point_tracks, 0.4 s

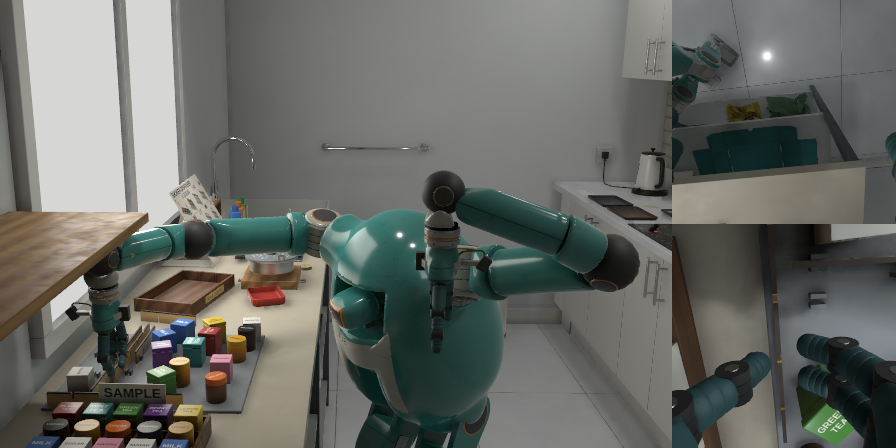R -460 291 1487, 2 96 29, 2 -29 96, 16, tips 0 -17 145, 12 16 146, -12 16 147. L 177 177 1234, 0 97 23, -19 22 -96, 126, tips 0 75 145, 12 -74 147, -12 -74 147. Base. Camera 722, 0 -97 -23
0: (105.6, 310.5, 1.452)
1: (109.5, 368.3, 1.470)
2: (115.1, 359.8, 1.505)
3: (0.000, -0.017, 0.145)
4: (0.012, 0.016, 0.146)
5: (-0.012, 0.016, 0.147)
10: (440.3, 258.7, 1.206)
11: (436.0, 342.4, 1.164)
12: (440.1, 311.6, 1.304)
13: (0.000, 0.075, 0.145)
14: (0.012, -0.074, 0.147)
15: (-0.012, -0.074, 0.147)
base: (0.000, 0.000, 0.000)

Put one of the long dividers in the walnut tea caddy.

0: (105.5, 318.2, 1.456)
1: (109.3, 375.8, 1.474)
2: (114.9, 367.2, 1.509)
10: (440.5, 258.6, 1.206)
11: (436.1, 342.4, 1.164)
12: (440.2, 311.5, 1.303)
